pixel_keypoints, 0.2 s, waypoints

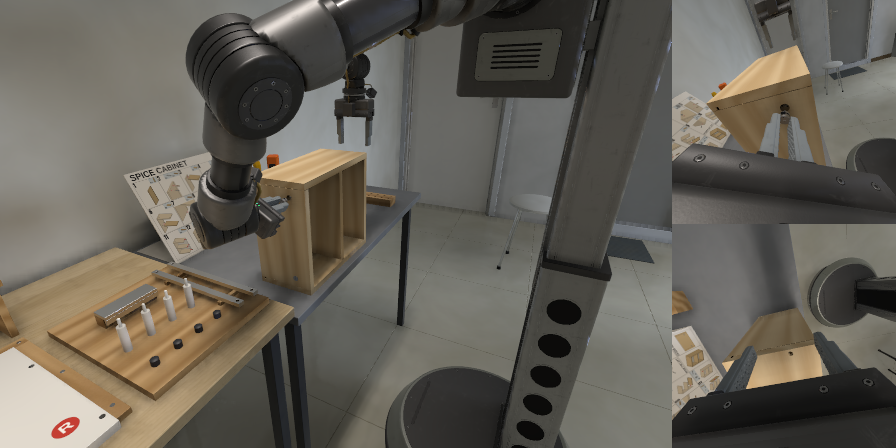R 56 -255 1096, 2 91 40, 88 18 -45, 80. L -128 -44 808, 38 -21 90, 77 61 -19, 12. Base. Camera 1279, -3 -91 -40

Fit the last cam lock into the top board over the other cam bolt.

R517313500 L411483502446473503439465500 B500500500
